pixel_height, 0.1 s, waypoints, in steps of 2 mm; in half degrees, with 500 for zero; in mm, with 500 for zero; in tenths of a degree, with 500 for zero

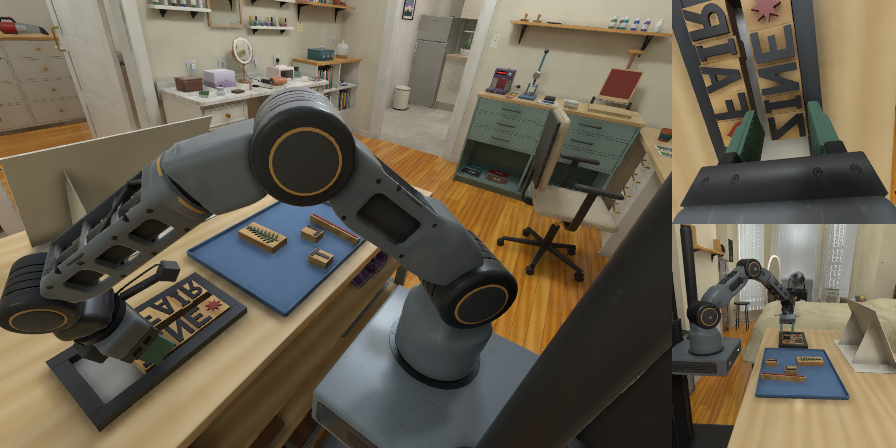R -265 463 326, 23 91 35, 83 0 -56, 54. Base. Camera 1351, 4 55 83, 100 -8 0

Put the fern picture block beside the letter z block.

R153325449501501500500 B500500500
